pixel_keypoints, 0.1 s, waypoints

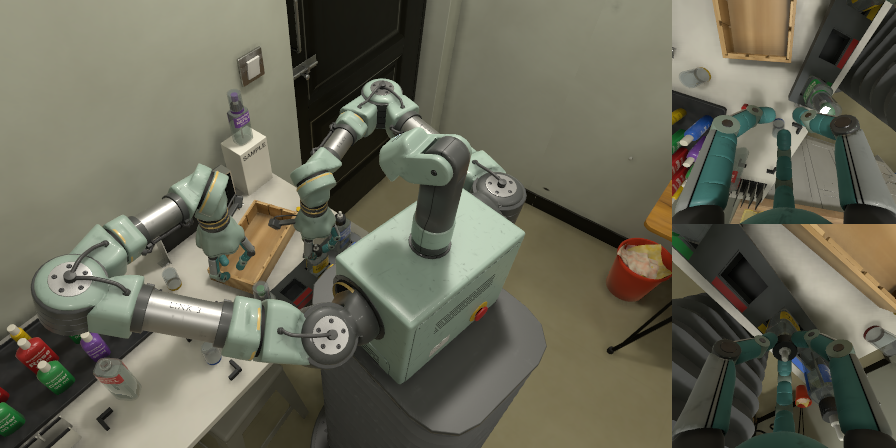R -49 62 1196, -1 64 76, 33 -72 61, 22, tips 0 -17 146, 16 9 147, -18 11 146. L -227 92 1064, 2 64 77, 98 -18 12, 24, tips 0 20 147, 17 -10 146, -17 -10 146. Base. Camera 1958, -2 -64 -77

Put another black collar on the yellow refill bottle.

R478489501474539510484534495t500513494i482490490m515491492 L382510501403559500386565501t500500500i501500500m499500500 B500500500
